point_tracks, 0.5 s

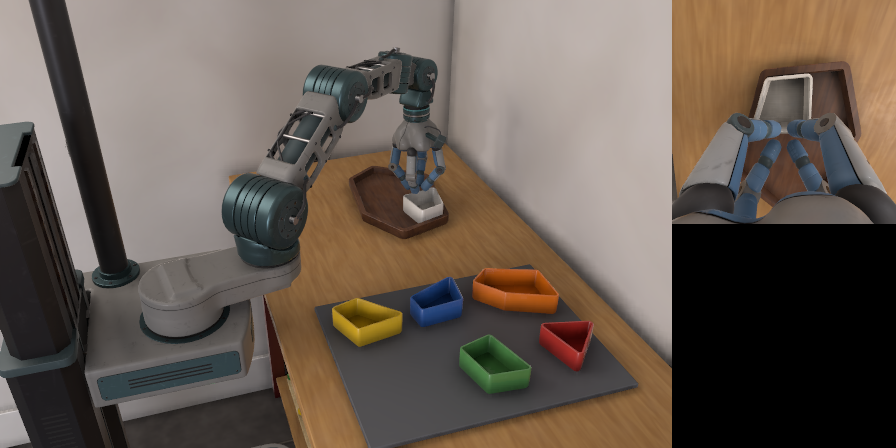R 189 -94 1600, 6 88 46, -94 -10 32, 19, tips 0 -19 156, 19 0 157, 0 19 157, -19 0 157. Base. Camera 834, -4 -85 -52
0: (415.7, 133.9, 1.544)
1: (424.2, 183.2, 1.594)
2: (408.0, 181.9, 1.606)
3: (0.000, -0.019, 0.156)
4: (0.019, 0.000, 0.157)
5: (0.000, 0.019, 0.157)
6: (-0.019, 0.000, 0.157)
base: (0.000, 0.000, 0.000)

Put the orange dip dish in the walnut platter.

0: (433.8, 136.5, 1.457)
1: (440.6, 189.5, 1.503)
2: (425.5, 184.4, 1.529)
3: (0.000, -0.020, 0.157)
4: (0.020, 0.000, 0.158)
5: (0.000, 0.020, 0.158)
6: (-0.020, 0.000, 0.158)
